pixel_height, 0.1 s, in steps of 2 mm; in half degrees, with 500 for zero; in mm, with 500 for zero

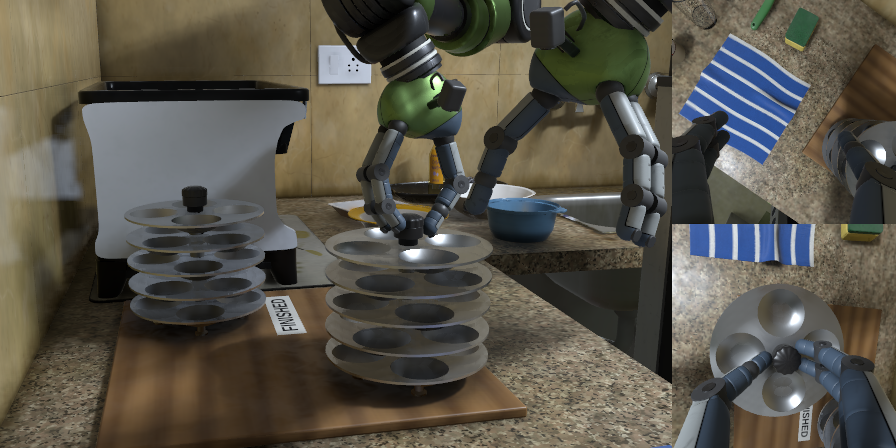R 77 158 741, -9 96 -28, -92 -19 -35, 26, tips 0 -21 145, 12 21 146, -12 22 146. L 163 109 551, -25 94 -23, -66 1 75, 120, tips 0 69 145, 12 -68 147, -12 -68 147. Camera 1188, 0 22 98, 100 0 0

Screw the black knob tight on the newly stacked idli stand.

R410219514500500500479t500529486i500477491m500476491 L551207539500500500501t500500500i500500500m500500500
